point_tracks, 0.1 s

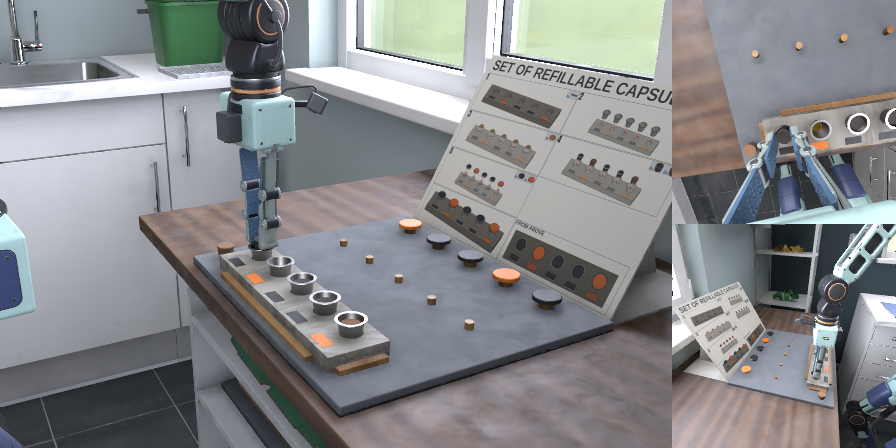R -101 7 1022, 0 94 34, 56 28 -78, 23. Camera 424, 0 -94 -34
0: (257.1, 141.6, 0.981)
1: (252.9, 224.0, 1.038)
2: (268.4, 233.0, 1.005)

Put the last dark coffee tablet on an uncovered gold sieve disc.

0: (256.9, 142.1, 0.981)
1: (250.5, 223.1, 1.043)
2: (270.8, 234.9, 1.000)
